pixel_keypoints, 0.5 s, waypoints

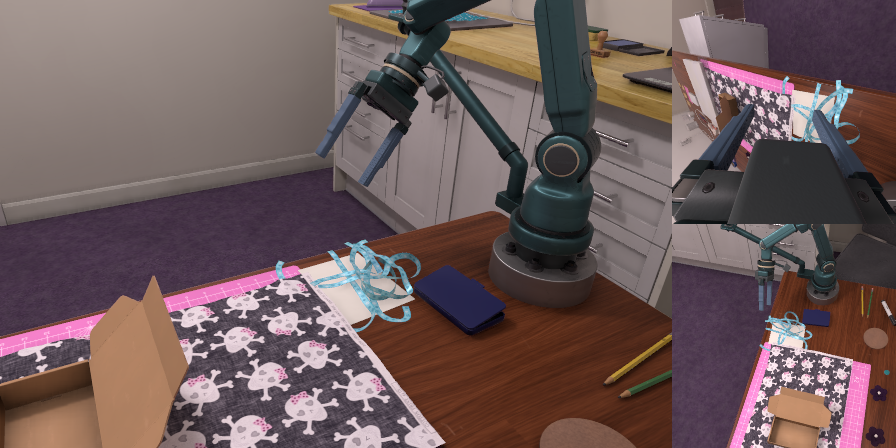R 15 -90 823, -54 84 5, 71 42 57, 80. Camera 1220, 2 -88 -48

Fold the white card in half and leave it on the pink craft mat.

R519367552481456503494480547
